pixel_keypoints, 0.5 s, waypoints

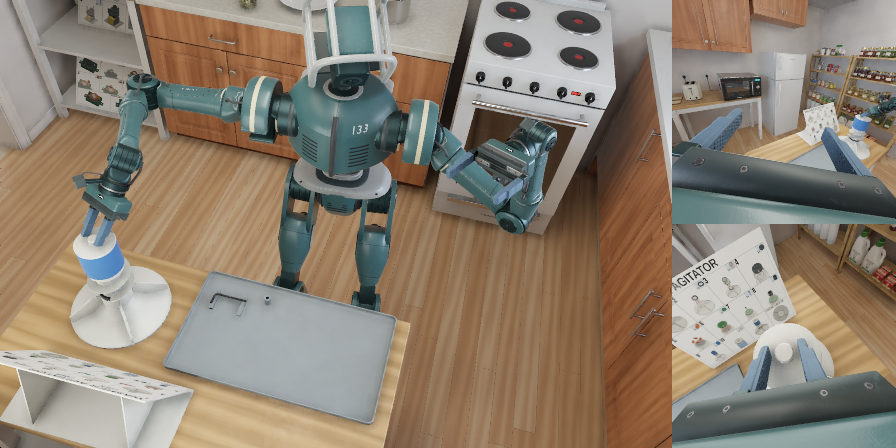R -585 30 1384, -44 88 19, -80 -48 37, 37. L 280 -80 1163, -76 52 -40, -64 -48 60, 110. Base. Camera 1394, 4 -65 -76

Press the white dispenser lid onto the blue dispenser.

R296435467284512468268495468 L674398500 B500500500
